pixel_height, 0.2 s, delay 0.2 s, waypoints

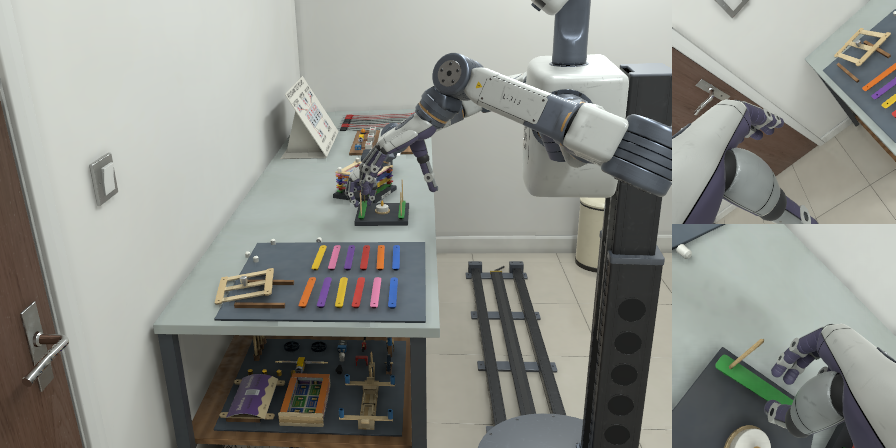R 43 709 1972, 0 100 1, -100 0 8, 24, tips 15 27 124, 24 66 126, 6 67 125, -10 40 66, -21 39 60. L 95 393 1173, 0 100 0, 98 0 -20, 96, tips 15 12 123, 21 -106 124, 4 -106 125, -13 -107 122, -28 -104 102. Base. Camera 761, -2 37 93, 100 6 0

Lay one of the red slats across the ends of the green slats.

R361175142500500500501t500500500i500500500m500500501r500500500l500500501 L399185367 B500500500
